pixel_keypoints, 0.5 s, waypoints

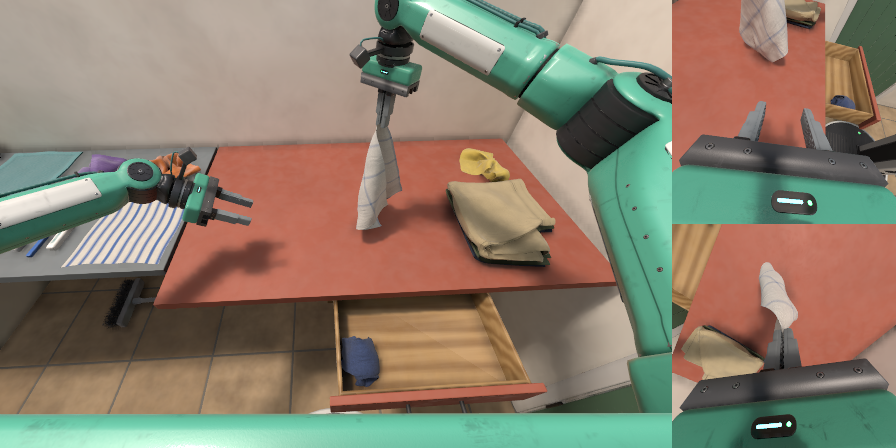R 106 -234 611, -3 68 74, -76 -49 42, 2. L -210 -29 630, 85 26 46, 13 74 -66, 49. Base. Head 0 48. Camera 1444, 0 -67 -75

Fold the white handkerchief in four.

R553226422546330425536322436 L358458519414490507415460506 B500500500 E500500
